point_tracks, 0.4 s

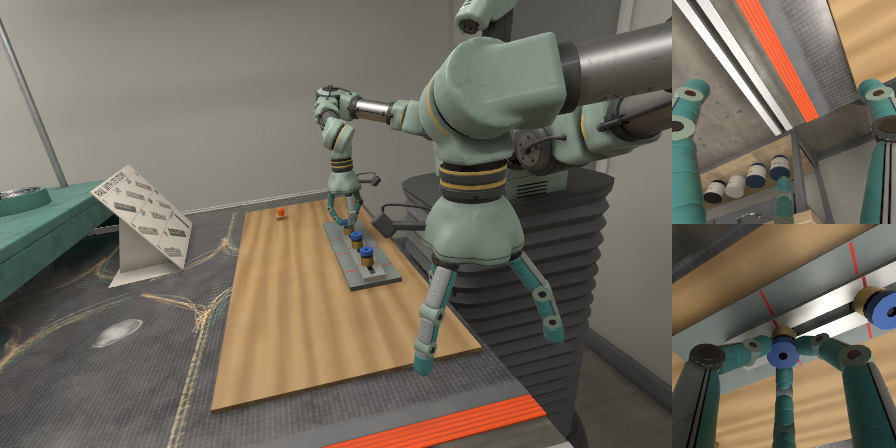R 35 -9 1017, 11 92 36, -71 33 -62, 25, tips 0 -21 146, 17 10 145, -17 10 146. L 148 109 394, 12 93 36, -18 -34 92, 142, tips 0 82 147, 71 -41 147, -71 -41 147. Base. Camera 436, -12 -93 -36
0: (342.7, 179.3, 0.974)
1: (352.4, 217.3, 1.031)
2: (341.6, 222.3, 1.003)
3: (0.000, -0.021, 0.146)
4: (0.017, 0.010, 0.145)
5: (-0.017, 0.010, 0.146)
10: (470.0, 220.8, 0.351)
11: (435.3, 284.5, 0.469)
12: (515.1, 373.7, 0.319)
13: (0.000, 0.082, 0.147)
14: (0.071, -0.041, 0.147)
15: (-0.071, -0.041, 0.147)
base: (0.000, 0.000, 0.000)

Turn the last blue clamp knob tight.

0: (342.5, 179.4, 0.973)
1: (352.2, 219.5, 1.014)
2: (342.1, 220.0, 1.020)
3: (0.000, -0.009, 0.141)
4: (0.004, 0.002, 0.138)
5: (-0.003, 0.001, 0.138)
10: (470.0, 220.7, 0.351)
11: (435.3, 284.5, 0.469)
12: (515.1, 373.6, 0.319)
